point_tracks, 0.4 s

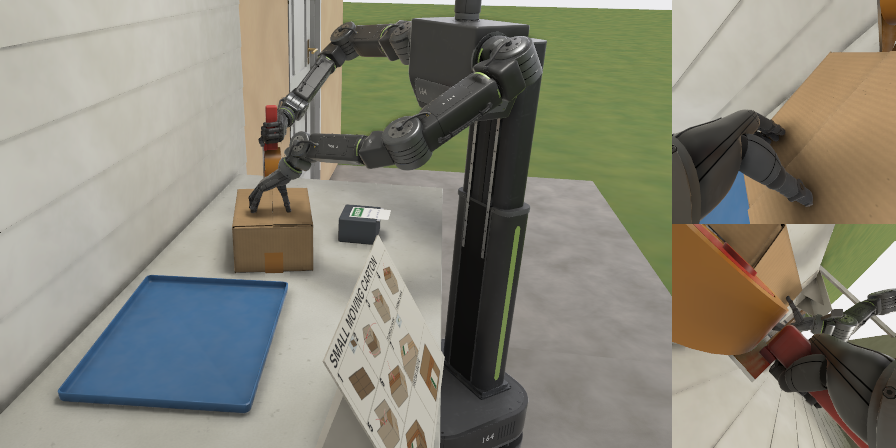R -231 -249 1743, -86 29 -42, 51 57 -64, 0, tips 30 53 86, 16 26 65, 5 25 64, -7 22 63, -18 23 63. L -173 -43 1609, -2 92 40, 100 5 -6, 77, tips 13 6 105, 18 -84 106, 3 -83 105, -11 -85 102, -23 -84 88. Base. Camera 746, 1 -92 -40
0: (292.2, 128.0, 1.793)
1: (253.9, 135.7, 1.750)
2: (256.8, 139.0, 1.737)
3: (0.030, 0.053, 0.086)
4: (0.016, 0.026, 0.065)
5: (0.005, 0.025, 0.064)
6: (-0.007, 0.022, 0.063)
7: (-0.018, 0.023, 0.063)
10: (269.5, 164.1, 1.561)
11: (288.5, 207.8, 1.606)
12: (252.6, 206.1, 1.612)
13: (0.013, 0.006, 0.105)
14: (0.018, -0.084, 0.106)
15: (0.003, -0.083, 0.105)
16: (-0.011, -0.085, 0.102)
17: (-0.023, -0.084, 0.088)
base: (0.000, 0.000, 0.000)

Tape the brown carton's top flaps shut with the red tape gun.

0: (291.9, 125.9, 1.788)
1: (253.5, 133.4, 1.744)
2: (256.3, 136.5, 1.731)
3: (0.027, 0.067, 0.076)
4: (0.017, 0.038, 0.044)
5: (0.005, 0.038, 0.049)
6: (-0.009, 0.034, 0.038)
7: (-0.019, 0.032, 0.037)
10: (269.6, 165.8, 1.563)
11: (289.5, 209.3, 1.608)
12: (252.4, 207.8, 1.614)
13: (0.015, 0.009, 0.104)
15: (0.003, -0.088, 0.105)
base: (0.000, 0.000, 0.001)
